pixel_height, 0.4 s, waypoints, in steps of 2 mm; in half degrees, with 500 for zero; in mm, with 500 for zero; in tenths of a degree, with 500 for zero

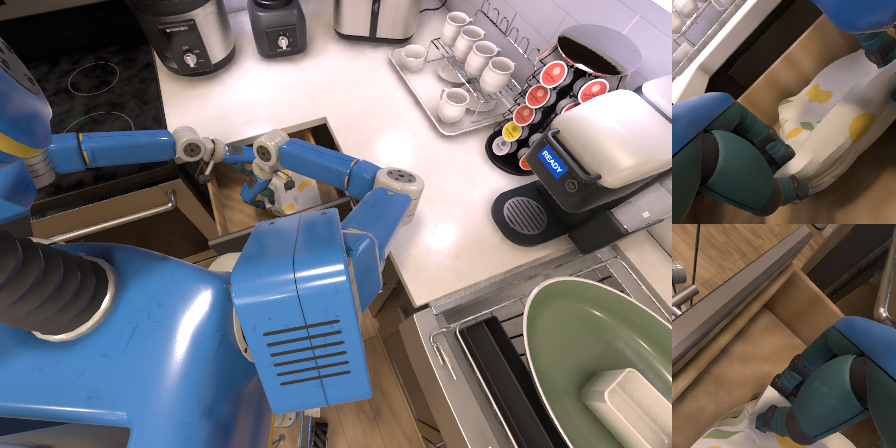R -207 789 450, 18 98 6, -92 19 -34, 7, tips 15 29 125, 21 51 126, 3 50 127. L -248 793 565, 15 99 5, -93 16 -35, 4, tips 16 -35 124, 21 -55 126, 5 -55 125. Base. Camera 1609, 0 90 44, 100 0 0

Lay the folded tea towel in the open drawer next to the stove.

R253214392501500500493t505545479i496471484m503483490 L244183391501500498496t505461479i498526486m500512494 B500500500
